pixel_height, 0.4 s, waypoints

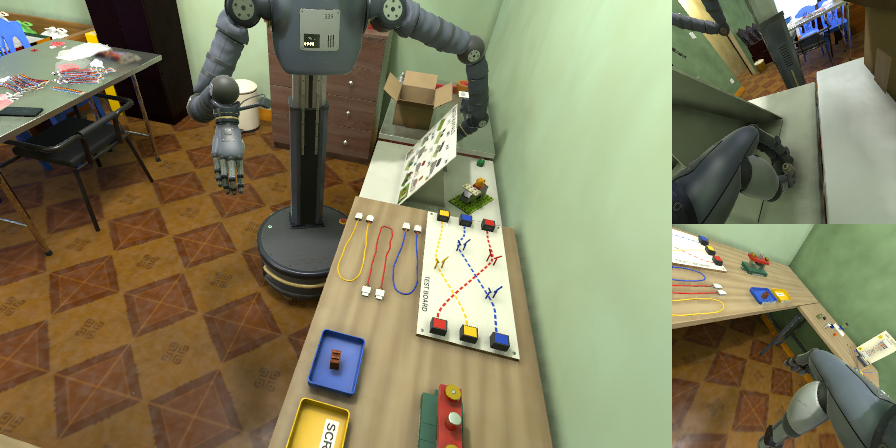R -225 584 822, 0 100 0, 18 0 -98, 96, tips 15 -12 123, 21 106 124, 4 106 125, -13 107 122, -28 104 102. L 508 825 1434, -12 98 19, 97 7 23, 8, tips 15 -36 124, 24 -60 125, 6 -58 125, -9 -40 62, -21 -40 56. Base. Camera 845, 4 67 74, 100 -7 0

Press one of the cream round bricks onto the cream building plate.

R238176261 L436150023500500501492t501489497i499506498m500505497r500500496l500499497 B500500500
